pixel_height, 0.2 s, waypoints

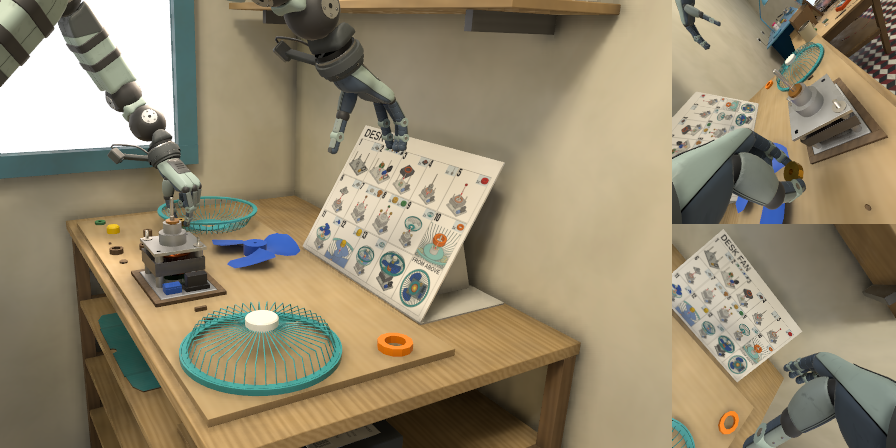R 46 158 891, 0 100 0, 86 0 51, 81, tips 13 -10 103, 18 89 104, 3 90 105, -11 90 102. L -290 372 1193, 0 100 -1, -85 0 53, 11, tips 13 -23 104, 13 -55 105, 5 -38 53, -8 -36 48. Base. Camera 469, 1 30 96, 100 -4 0

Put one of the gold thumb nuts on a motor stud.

R363144311500500500500 L196215114499519499489t501492498i501507498m500500501r500500500 B500500500
